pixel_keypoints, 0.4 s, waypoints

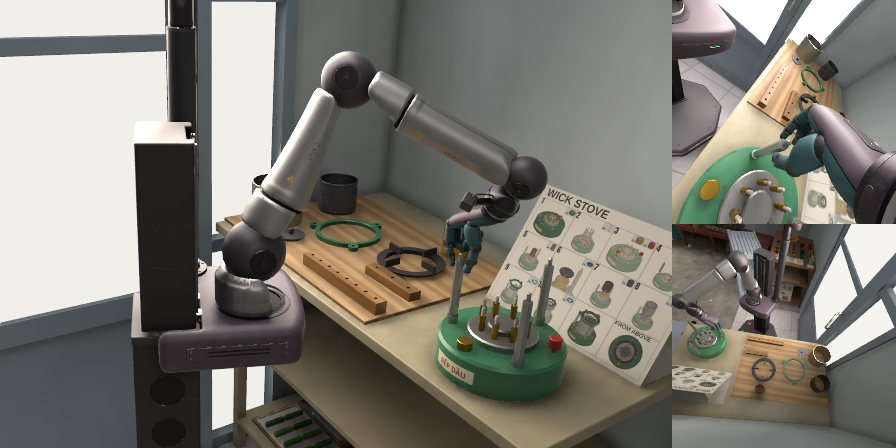R 241 77 1414, -5 93 37, -55 -34 77, 13, tips 15 27 124, 15 67 125, 6 43 74, -10 40 66, -21 39 60. Base. Camera 776, 6 -93 -37

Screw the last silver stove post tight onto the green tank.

R629471501627561502616553499t500504500i500495500m500500500r500500500l500500500 B500500500
